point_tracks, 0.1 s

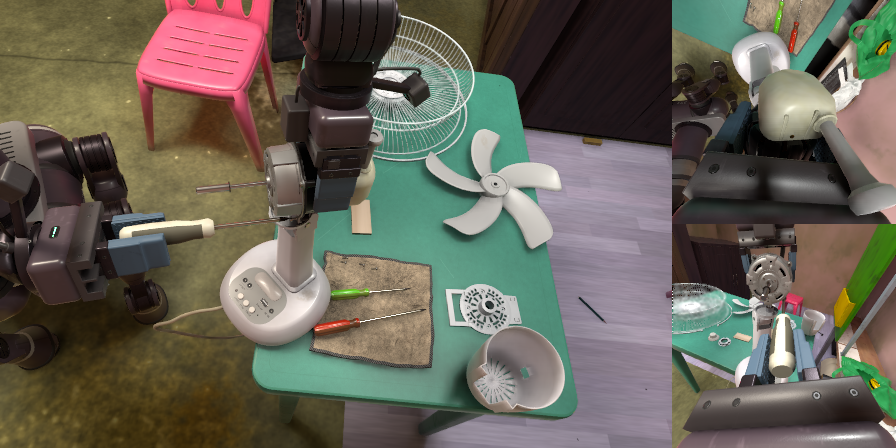R -191 17 459, 96 -14 25, 28 61 -74, 25. L -16 -55 490, -14 70 70, 28 71 -65, 74. Camera 1447, 10 -51 -86
0: (25.3, 257.1, 0.429)
1: (155.0, 226.2, 0.476)
2: (153.8, 253.4, 0.443)
10: (336.3, 74.5, 0.406)
11: (332.2, 202.6, 0.460)
12: (310.6, 149.2, 0.521)

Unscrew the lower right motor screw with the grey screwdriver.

0: (28.8, 255.2, 0.428)
1: (159.3, 236.3, 0.466)
2: (156.8, 239.2, 0.447)
10: (333.8, 73.6, 0.404)
11: (325.3, 199.8, 0.459)
12: (307.0, 151.2, 0.515)
